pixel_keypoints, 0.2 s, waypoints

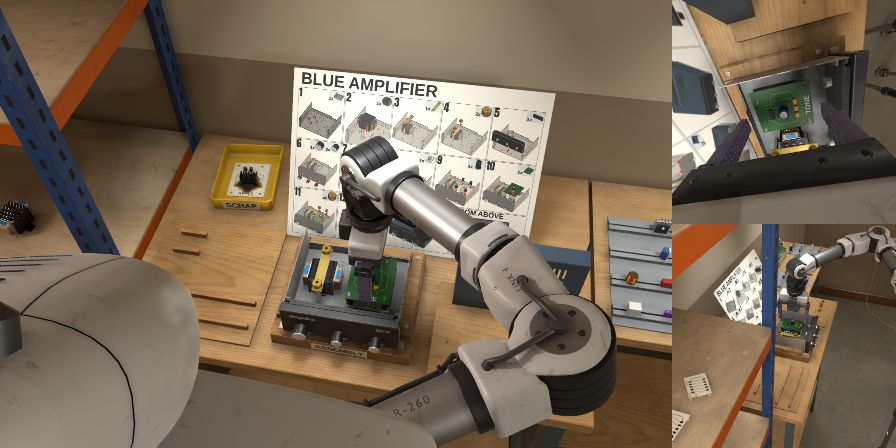R 55 66 1056, 4 63 78, -20 77 -61, 98. Base. Camera 961, -4 -63 -77

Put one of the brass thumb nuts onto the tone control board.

R541482480
